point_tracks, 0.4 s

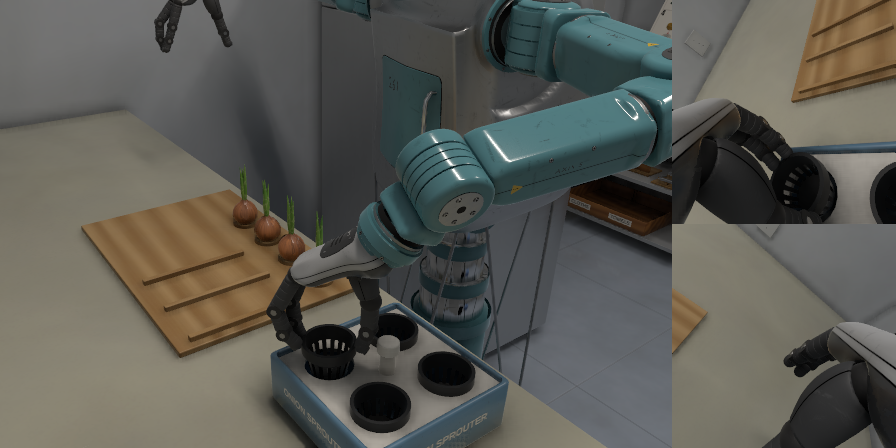R -262 -341 1200, -1 90 44, -91 18 -38, 96, tips 15 -12 123, 21 106 124, 4 106 125. L -7 118 671, -1 89 45, 97 12 -21, 54, tips 15 -12 125, 21 -82 126, 4 -80 126. Base. Camera 1345, 1 -90 -44
0: (189.9, -25.9, 1.147)
1: (225.7, 40.0, 1.222)
2: (164.7, 44.4, 1.178)
3: (0.015, -0.012, 0.123)
4: (0.021, 0.106, 0.124)
5: (0.004, 0.106, 0.125)
10: (329.2, 234.2, 0.617)
11: (362.7, 340.7, 0.663)
12: (294.8, 329.8, 0.679)
13: (0.015, -0.012, 0.125)
14: (0.021, -0.082, 0.126)
15: (0.004, -0.080, 0.126)
base: (0.000, 0.000, 0.000)

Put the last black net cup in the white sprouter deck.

10: (329.5, 251.5, 0.625)
11: (355.5, 354.4, 0.673)
12: (302.1, 345.6, 0.685)
13: (0.015, -0.017, 0.124)
14: (0.021, -0.079, 0.125)
15: (0.004, -0.078, 0.125)
